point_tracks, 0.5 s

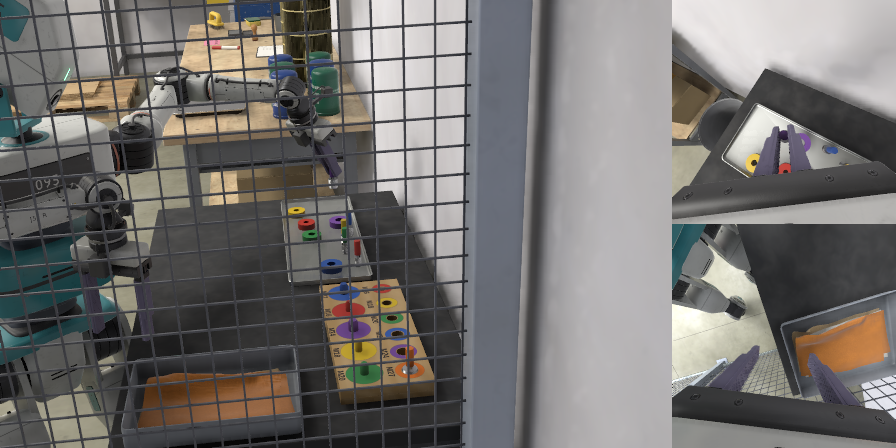R -378 185 1549, 5 92 40, 94 9 -32, 90. L -7 -139 2245, 39 67 63, 66 27 -70, 14. Base. Camera 1756, -5 -92 -40
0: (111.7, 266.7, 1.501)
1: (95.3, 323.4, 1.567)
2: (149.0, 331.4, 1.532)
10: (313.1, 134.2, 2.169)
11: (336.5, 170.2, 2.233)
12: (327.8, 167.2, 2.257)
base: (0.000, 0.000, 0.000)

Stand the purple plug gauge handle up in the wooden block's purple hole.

0: (111.6, 266.7, 1.501)
1: (95.3, 323.4, 1.567)
2: (148.9, 331.4, 1.532)
10: (318.3, 145.8, 2.082)
11: (342.4, 183.7, 2.141)
12: (338.2, 181.4, 2.157)
